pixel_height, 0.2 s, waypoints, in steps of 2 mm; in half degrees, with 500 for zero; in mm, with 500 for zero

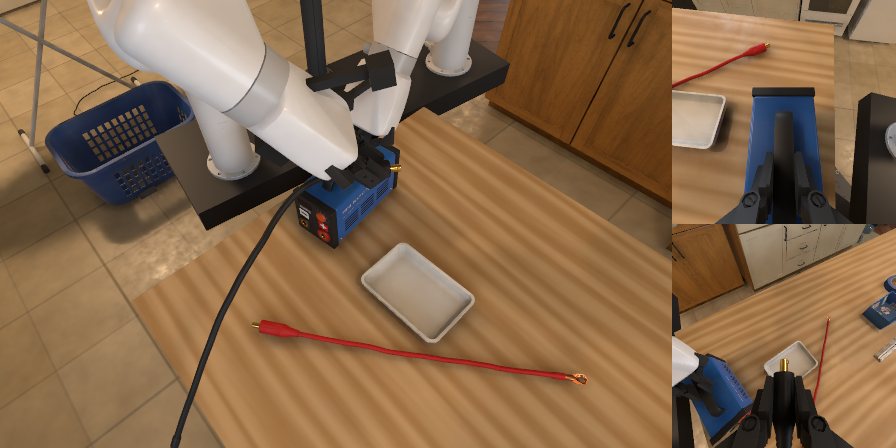R 15 379 367, 65 75 8, 13 0 -99, 20. L 5 552 563, -40 80 -45, -76 -1 65, 20. Camera 1492, -4 80 59, 100 5 0

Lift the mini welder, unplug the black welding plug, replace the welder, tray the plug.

R363162556500500500480 L354152468501500500481
